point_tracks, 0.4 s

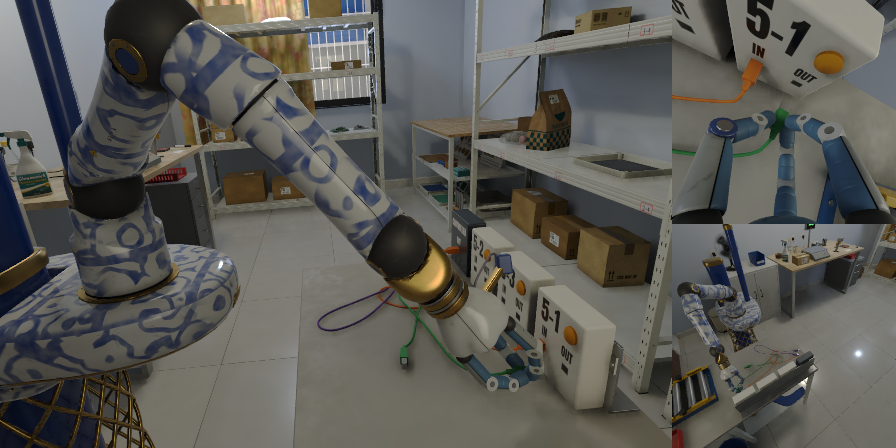R 243 194 535, 70 67 24, 0 34 -94, 7, tips 0 -19 146, 8 5 146, -2 6 142. Base. Camera 1224, -8 -94 -32
0: (463.5, 314.5, 0.506)
1: (516.1, 364.1, 0.548)
2: (525.0, 378.3, 0.523)
3: (0.000, -0.019, 0.146)
4: (0.008, 0.005, 0.146)
5: (-0.002, 0.006, 0.142)
base: (0.000, 0.000, 0.000)

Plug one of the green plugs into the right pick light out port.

0: (467.8, 320.0, 0.500)
1: (522.8, 365.8, 0.543)
2: (530.9, 375.9, 0.524)
3: (0.000, -0.003, 0.138)
4: (-0.011, -0.007, 0.132)
5: (0.008, -0.004, 0.134)
